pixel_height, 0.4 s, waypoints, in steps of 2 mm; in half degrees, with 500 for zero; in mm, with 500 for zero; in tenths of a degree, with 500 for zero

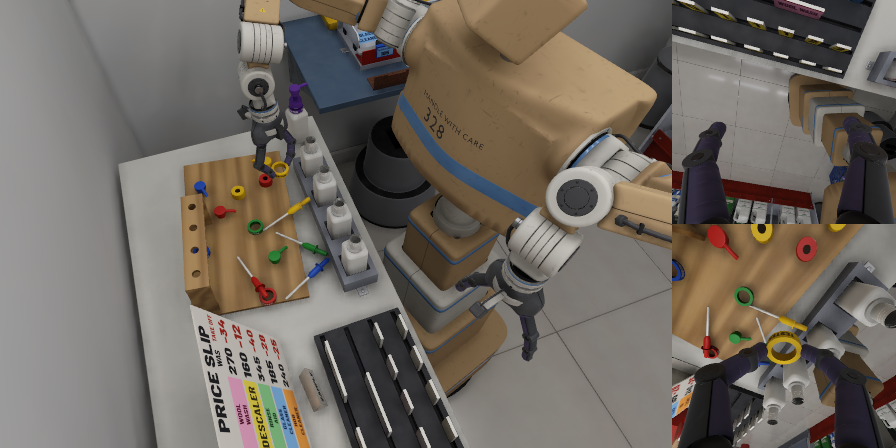R -130 842 737, 11 99 -10, 65 1 76, 33, tips 0 -25 145, 0 24 146. L 260 739 318, 0 100 0, -59 0 81, 126, tips 0 75 146, 0 -74 147. Base. Camera 1876, 0 83 56, 100 0 0

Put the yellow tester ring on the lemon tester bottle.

R324186514498454495485t500515495i500478493 L493318568
